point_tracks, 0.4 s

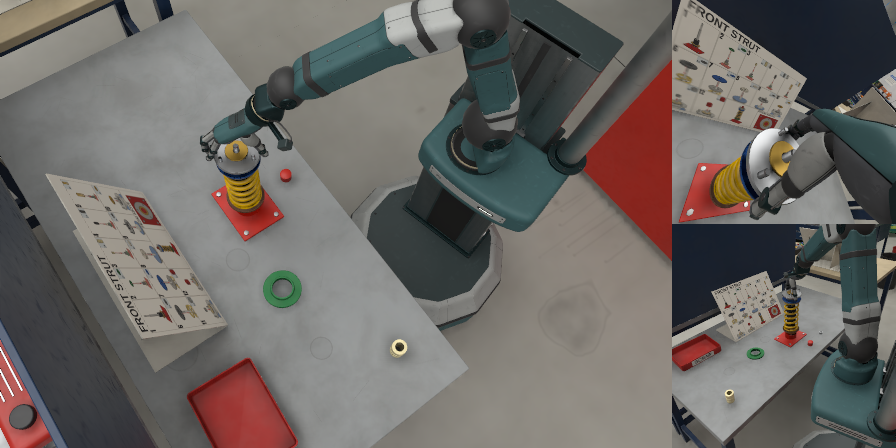R -213 -151 1242, -6 39 92, -100 4 -8, 96, tips 15 -12 123, 21 106 124, 4 106 125. Base. Camera 1372, 6 -39 -92
0: (229.4, 121.8, 1.132)
1: (262.9, 151.7, 1.247)
2: (208.3, 153.4, 1.238)
3: (0.015, -0.012, 0.123)
4: (0.021, 0.106, 0.124)
5: (0.004, 0.106, 0.125)
base: (0.000, 0.000, 0.000)

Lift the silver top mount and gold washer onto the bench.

0: (229.4, 121.8, 1.132)
1: (258.9, 151.8, 1.246)
2: (212.3, 153.3, 1.238)
3: (0.015, 0.011, 0.126)
4: (0.021, 0.092, 0.128)
5: (0.004, 0.096, 0.126)
